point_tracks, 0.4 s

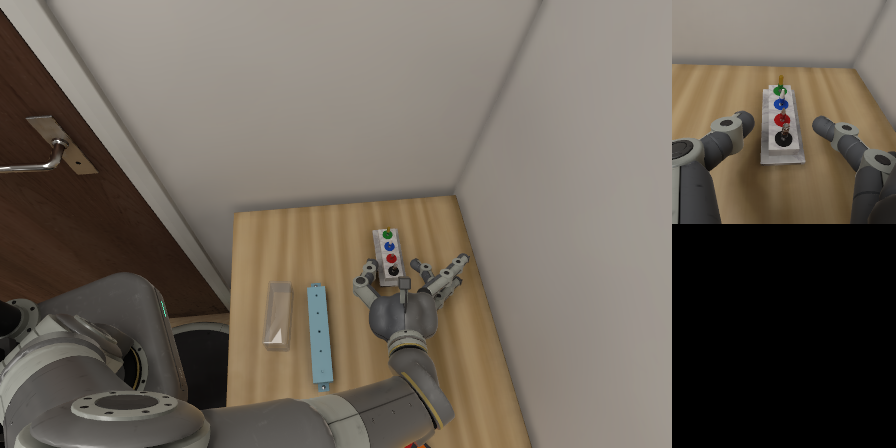R 115 86 761, 2 -57 82, 100 -1 -4, 61, tips 0 -44 176, 30 124 157, 0 41 178, -30 120 161. Camera 763, 0 -50 -87
0: (401.1, 314.0, 0.662)
1: (373.1, 267.1, 0.762)
2: (415.0, 266.9, 0.760)
3: (0.000, -0.044, 0.176)
4: (0.030, 0.124, 0.157)
5: (0.000, 0.041, 0.178)
6: (-0.030, 0.120, 0.161)

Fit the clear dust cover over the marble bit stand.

0: (368.1, 323.0, 0.626)
1: (340.6, 276.6, 0.729)
2: (384.3, 274.0, 0.728)
6: (-0.030, 0.124, 0.157)
